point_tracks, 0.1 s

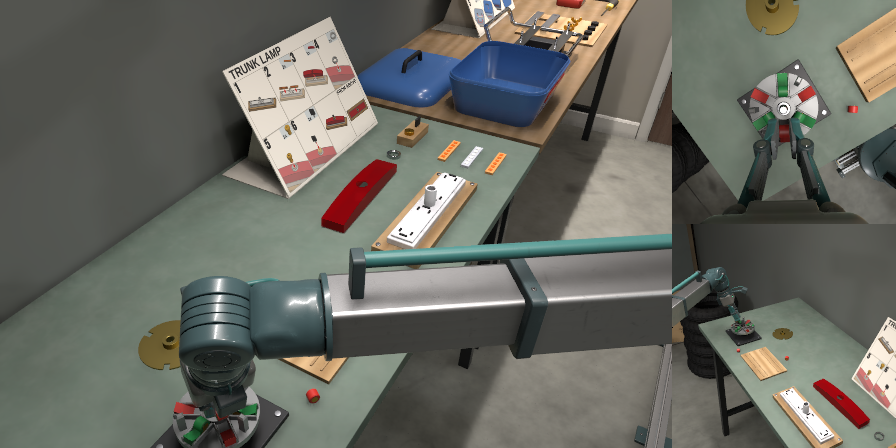R -149 223 726, -17 57 81, 88 -29 38, 13. Base. Camera 721, 0 -80 -60
0: (217.0, 365.0, 0.629)
1: (204.3, 405.2, 0.720)
2: (229.3, 394.7, 0.732)
base: (0.000, 0.000, 0.000)

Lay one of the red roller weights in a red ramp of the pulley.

0: (219.2, 376.1, 0.640)
1: (208.9, 413.3, 0.732)
2: (228.4, 404.9, 0.742)
